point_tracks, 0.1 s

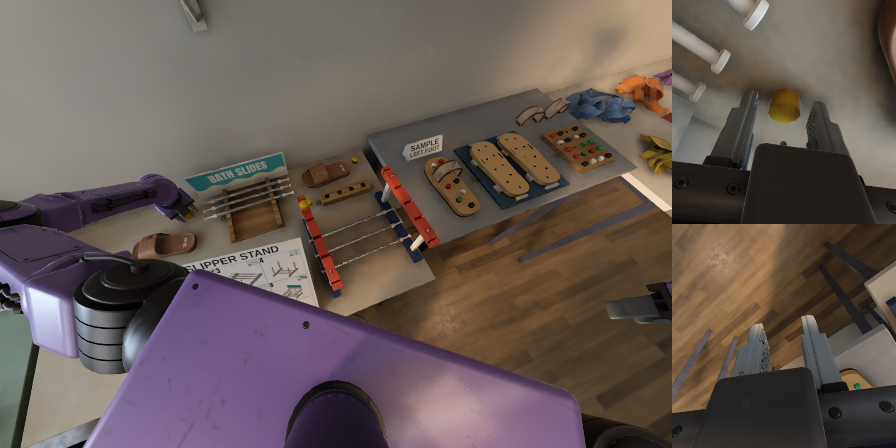R 513 154 391, 0 45 89, -99 -15 8, 31. L -557 -40 837, -22 28 93, -61 71 -36, 46. Base. Head 17 63. Camera 750, 0 -45 -89
0: (739.2, 301.4, 0.284)
1: (644.7, 313.6, 0.389)
2: (612.8, 308.5, 0.393)
10: (171.4, 200.1, 0.726)
11: (178.6, 218.5, 0.826)
12: (193.5, 206.3, 0.849)
base: (0.000, 0.000, 0.000)
head: (0.300, 1.100)

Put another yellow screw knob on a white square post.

0: (739.6, 301.8, 0.284)
1: (645.0, 313.9, 0.389)
2: (613.1, 308.8, 0.393)
10: (171.8, 200.5, 0.728)
11: (178.9, 218.7, 0.828)
12: (193.8, 206.5, 0.851)
head: (0.297, 1.099)
